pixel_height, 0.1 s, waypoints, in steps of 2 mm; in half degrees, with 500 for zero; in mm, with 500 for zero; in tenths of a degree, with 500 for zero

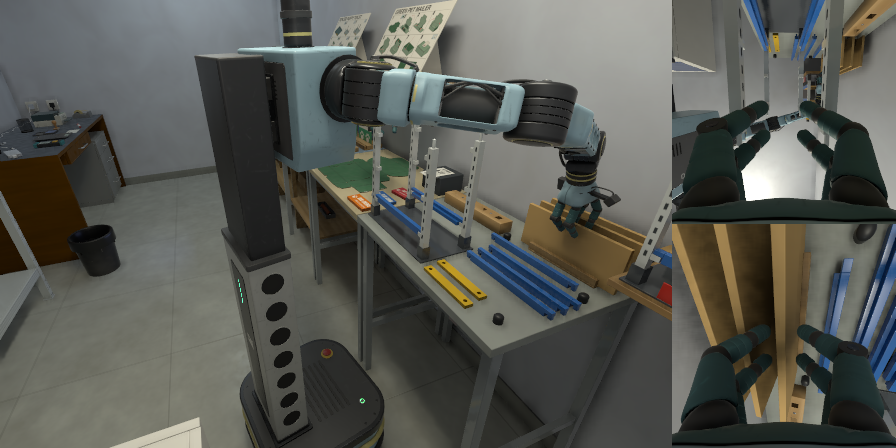R 592 447 791, 23 97 9, -90 25 -35, 27, tips 19 -21 131, 19 21 131, -19 22 131, -19 -22 131. L 168 273 1199, 33 34 -88, 94 0 35, 32, tips 19 24 131, 19 -24 131, -19 -24 131, -19 23 131. Base. Camera 1350, -2 47 88, 100 3 0

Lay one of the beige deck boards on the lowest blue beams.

R573226450500499500501t500500500i500500500m500500500r500501500 L388125538501500501501i500500500m500500500r500499499 B500499500
